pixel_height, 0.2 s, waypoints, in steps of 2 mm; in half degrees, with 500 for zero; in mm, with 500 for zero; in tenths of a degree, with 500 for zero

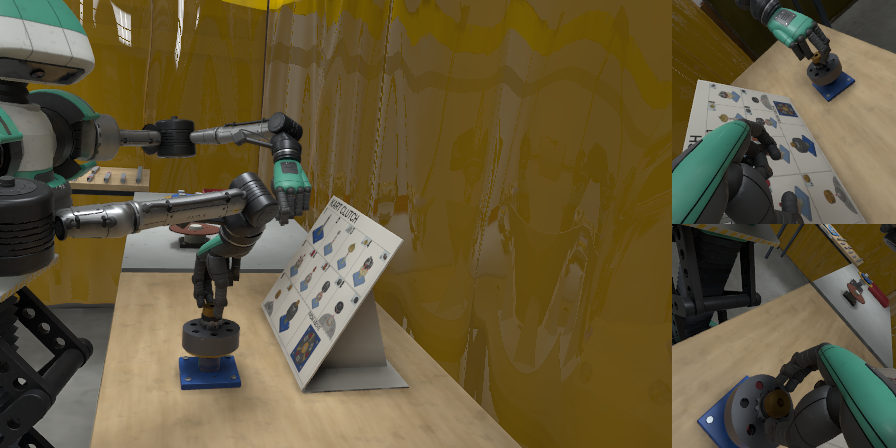R -175 353 985, 0 100 0, -54 0 84, 38, tips 15 20 124, 23 73 125, 6 73 126, -10 40 66, -21 39 60. L -93 274 1290, 0 100 0, -25 0 97, 24, tips 16 -20 107, 16 -74 107, 6 -44 74, -10 -40 66, -21 -39 60. Base. Camera 1337, 2 20 98, 100 -9 0

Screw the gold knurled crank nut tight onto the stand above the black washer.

R211304492500500500493t500504500i500496500m500495500r500500499l500500500 L280224531500500500499i500500500m500500500r500500499l500500500 B500500500
